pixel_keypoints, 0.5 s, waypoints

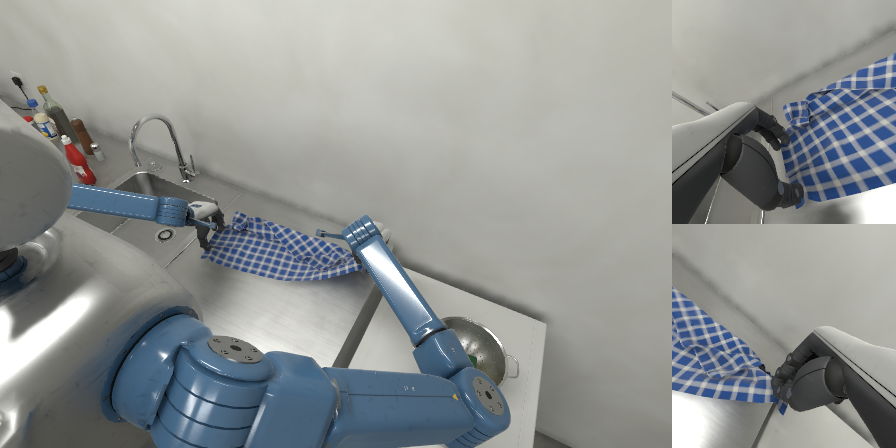R 77 105 1197, -3 68 73, 32 -68 66, 0, tips 22 58 176, 33 69 177, 9 72 179, -14 61 80, -31 59 72. L -447 46 1359, -3 68 73, -14 72 -68, 74, tips 21 -18 177, 34 -114 178, 9 -114 178, -14 -57 94, -30 -55 84. Camera 1149, 3 -69 -72

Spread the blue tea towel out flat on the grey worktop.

R526510500522553498524542503t503533486i496486494m498482490r500500500l501500500 L372490524374536527385511519t500501500i500500500m500499500r500500500l500500500
